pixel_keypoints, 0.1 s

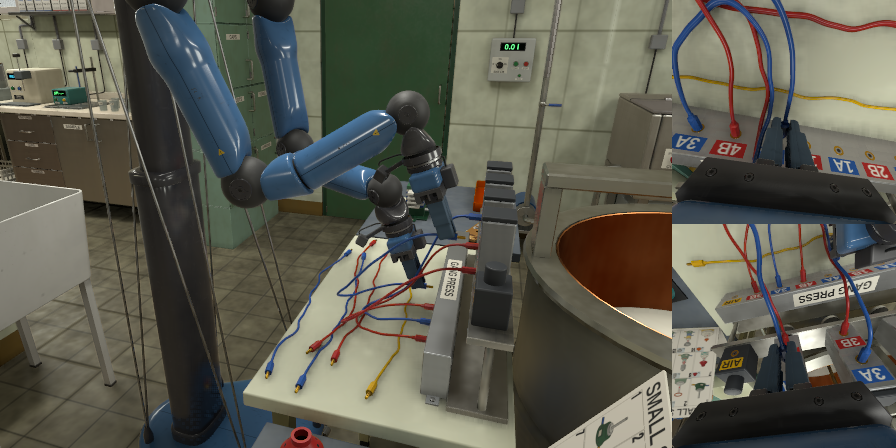R 202 11 874, 35 91 23, 32 -35 88, 11. L 185 129 1083, 36 90 24, 29 -35 89, 11. Base. Camera 584, 0 -93 -37

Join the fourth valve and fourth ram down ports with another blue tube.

R593418497612512503613506492 L563519493581587488580594497 B500500500
